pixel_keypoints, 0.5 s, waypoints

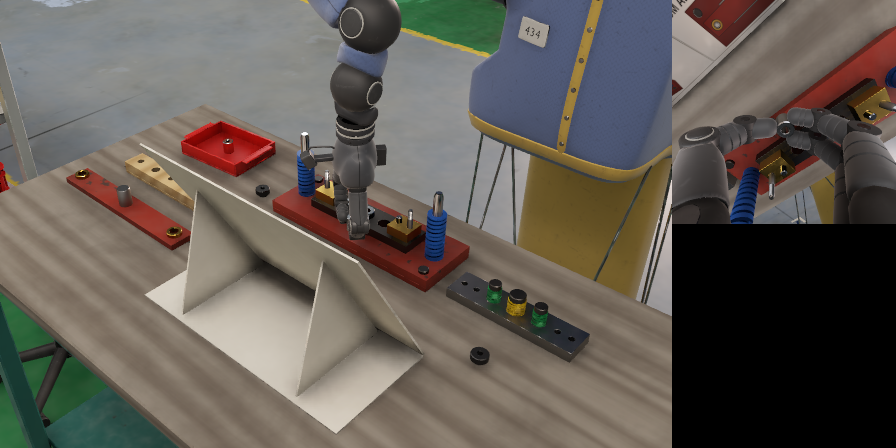R 29 0 1274, 0 77 64, -12 -63 77, 10, tips 0 -19 157, 15 13 160, -15 14 160. Camera 1651, -1 -82 -58

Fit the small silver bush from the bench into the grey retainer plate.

R539397514537488517540478511t500505499i500494496m500493496
